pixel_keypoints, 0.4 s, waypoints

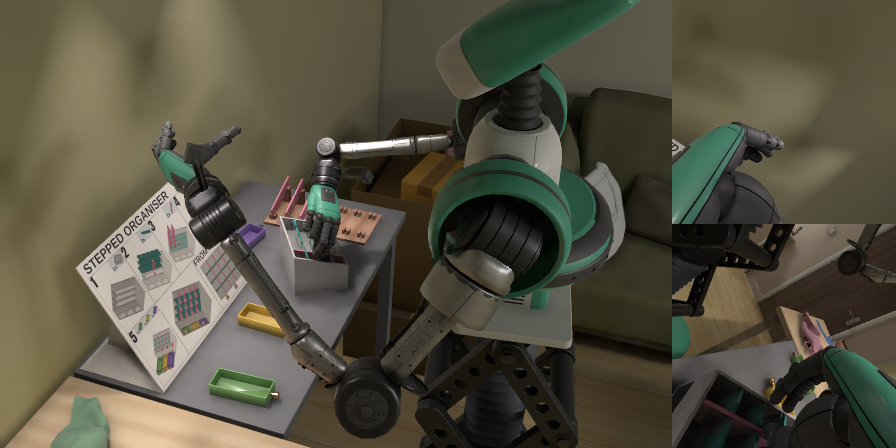R -39 54 1791, -32 91 25, 25 33 -91, 17, tips 16 30 125, 24 62 125, 6 62 126, -9 40 66, -21 39 60. L -218 -148 1288, 26 -67 70, 95 6 -30, 96, tips 15 12 123, 21 -106 124, 4 -106 125, -13 -107 122, -28 -104 102. Base. Camera 1920, 1 -84 -55

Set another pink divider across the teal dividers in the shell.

R500443503481509506480517509t499500500i500501500m500500500r500500499l500500500 L334430500 B500500500
